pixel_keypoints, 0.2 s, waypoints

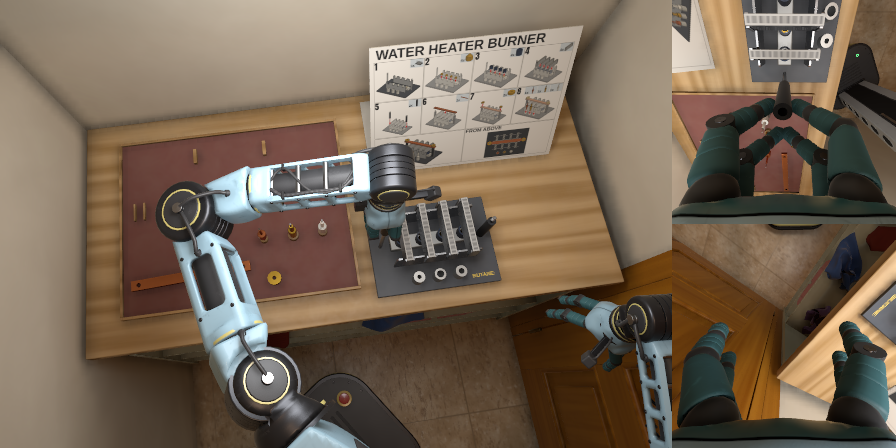R 462 200 925, 0 30 95, -68 -69 22, 112, tips 19 -66 131, 19 66 131, -19 66 131, -19 -66 131. L 79 -6 916, 0 29 96, 14 95 -29, 13, tips 18 13 130, 19 -15 131, -19 -6 131, -19 5 131. Base. Camera 1077, 0 -30 -95

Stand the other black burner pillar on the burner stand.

R783649500776700500720621500 L547466515542506516540490512t500494498i500510497m500512494r500488494 B500500500
